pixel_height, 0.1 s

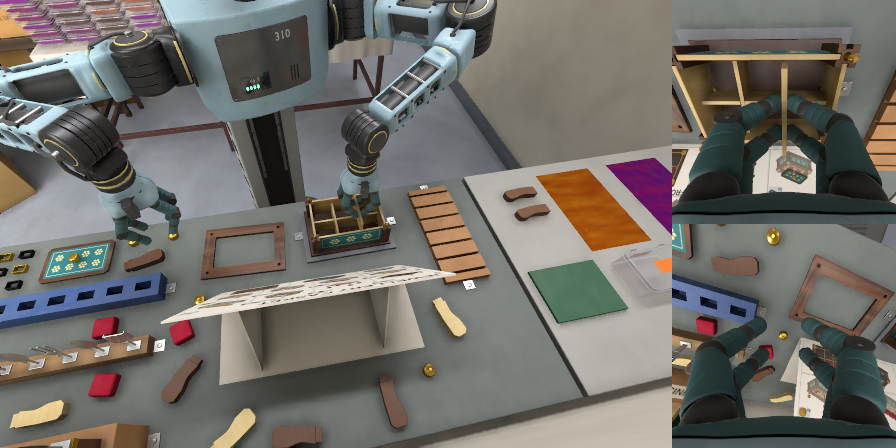R -353 510 347, 0 100 0, 88 0 48, 33, tips 19 -25 131, 19 25 131, -19 25 131, -19 -25 131. L 48 602 466, -1 100 -1, 98 2 17, 0, tips 19 7 129, 19 -7 130, -19 -6 130, -19 8 130. Base. Camera 691, 0 82 57, 100 1 0

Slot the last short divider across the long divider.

R156226181500500500499t500500500i500501500m500499499r500500500 L356210073t500476485i500537469m500538468r500463470 B500500500
